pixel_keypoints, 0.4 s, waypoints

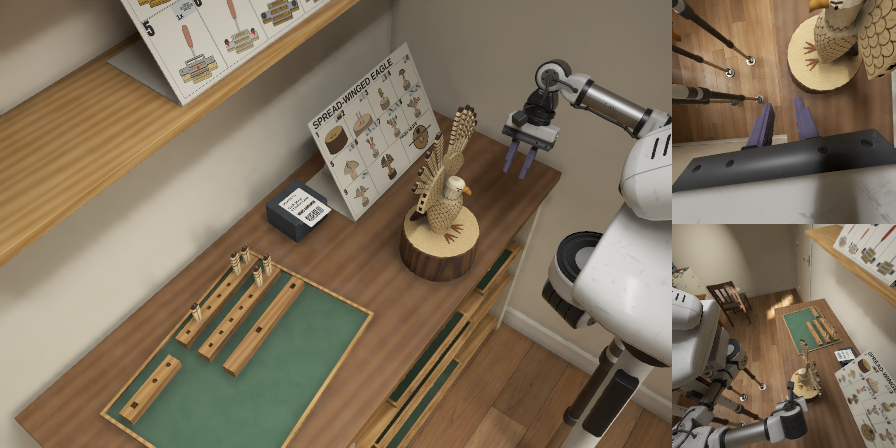R 408 -123 1508, -24 86 45, -84 -42 35, 28. Base. Camera 2209, -1 -63 -78

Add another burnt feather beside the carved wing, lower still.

R697345499687424499667412499 B486545500
